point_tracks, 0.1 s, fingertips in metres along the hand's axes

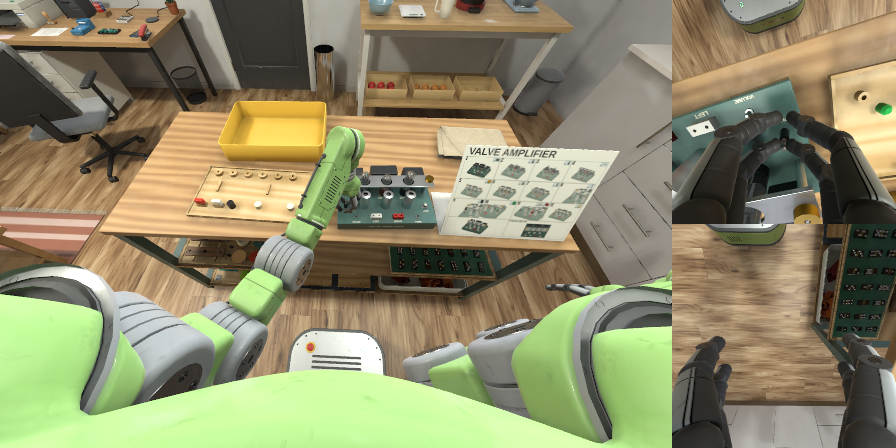R 600 235 568, 0 52 86, 1 -86 52, 126, tips 18 -74 147, 18 74 147, -18 74 147, -18 -74 147. L 29 -64 757, 3 50 87, -94 -28 19, 3, tips 18 9 147, 18 -10 146, -18 -10 147, -18 10 147. Base. Camera 1477, 0 -52 -86
0: (623.4, 306.1, 0.466)
1: (587.9, 348.5, 0.531)
2: (557.0, 286.6, 0.606)
3 thumb: (0.018, -0.074, 0.147)
4 index: (0.018, 0.074, 0.147)
5 middle: (-0.018, 0.074, 0.147)
6 ring: (-0.018, -0.074, 0.147)
10: (343.8, 180.6, 0.653)
11: (340.4, 203.2, 0.759)
12: (346.8, 205.0, 0.755)
13 thumb: (0.018, 0.009, 0.147)
14 index: (0.018, -0.010, 0.146)
15 middle: (-0.018, -0.010, 0.147)
16 ring: (-0.018, 0.010, 0.147)
base: (0.000, 0.000, 0.000)

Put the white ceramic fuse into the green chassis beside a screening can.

0: (623.5, 306.2, 0.466)
1: (588.0, 348.5, 0.531)
2: (557.0, 286.7, 0.606)
10: (343.8, 180.6, 0.653)
11: (340.3, 203.2, 0.759)
12: (346.9, 205.0, 0.754)
13 thumb: (0.018, 0.010, 0.147)
14 index: (0.018, -0.010, 0.147)
15 middle: (-0.018, -0.008, 0.145)
16 ring: (-0.018, 0.008, 0.146)
